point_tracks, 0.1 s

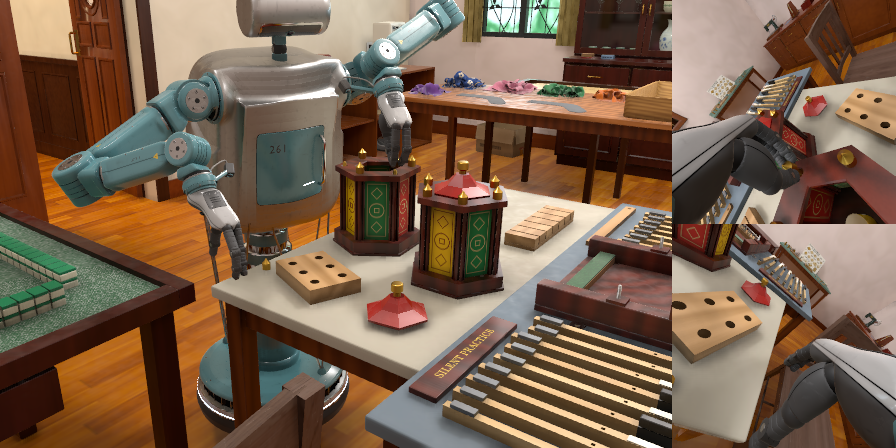R -209 69 1200, 0 94 35, 58 28 -76, 96, tips 15 -12 123, 21 106 124, 4 106 125. L 124 -138 1333, 3 93 36, -35 -32 88, 10, tips 15 -34 124, 24 -56 125, 7 -60 125. Base. Camera 544, -1 -94 -34
0: (221.2, 199.6, 1.158)
1: (212.3, 249.8, 1.244)
2: (239.6, 269.4, 1.156)
3: (0.015, -0.012, 0.123)
4: (0.021, 0.106, 0.124)
5: (0.004, 0.106, 0.125)
10: (393.6, 101.2, 1.290)
11: (390.6, 156.2, 1.346)
12: (396.6, 159.5, 1.320)
13: (0.015, -0.034, 0.124)
14: (0.024, -0.056, 0.125)
15: (0.007, -0.060, 0.125)
base: (0.000, 0.000, 0.000)

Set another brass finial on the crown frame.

0: (221.4, 199.6, 1.159)
1: (212.5, 249.8, 1.244)
2: (239.8, 269.4, 1.156)
10: (391.9, 106.3, 1.292)
11: (391.0, 161.3, 1.345)
12: (395.1, 163.6, 1.327)
13: (0.015, -0.041, 0.122)
14: (0.023, -0.054, 0.124)
15: (0.006, -0.054, 0.123)
